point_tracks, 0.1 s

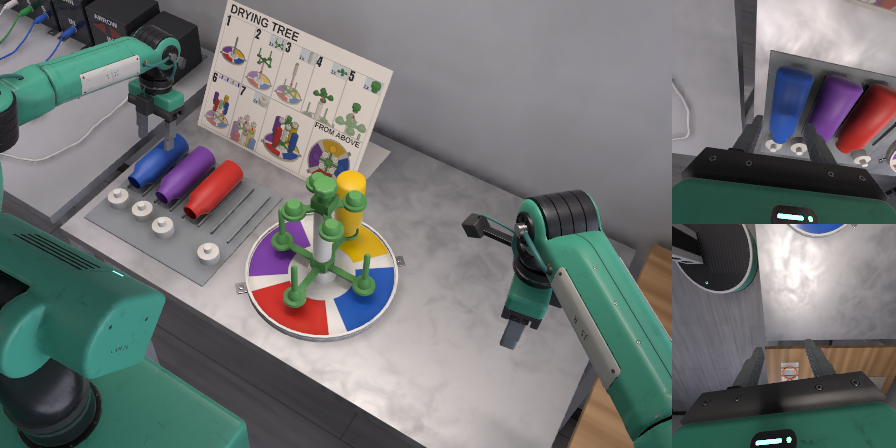R 246 131 944, -3 63 77, 39 -71 59, 60. L -386 -184 1474, -16 77 61, 85 42 -31, 61. Base. Camera 1141, 4 -62 -78
0: (536.8, 267.8, 0.852)
1: (507.4, 342.4, 0.921)
2: (520.9, 296.3, 0.968)
10: (155.2, 86.8, 1.401)
11: (169.8, 144.2, 1.462)
12: (140.6, 129.8, 1.487)
base: (0.000, 0.000, 0.000)

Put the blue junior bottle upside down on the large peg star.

0: (537.0, 267.9, 0.852)
1: (507.4, 342.5, 0.920)
2: (521.0, 296.4, 0.968)
10: (157.4, 91.1, 1.409)
11: (171.9, 147.9, 1.471)
12: (142.9, 133.4, 1.496)
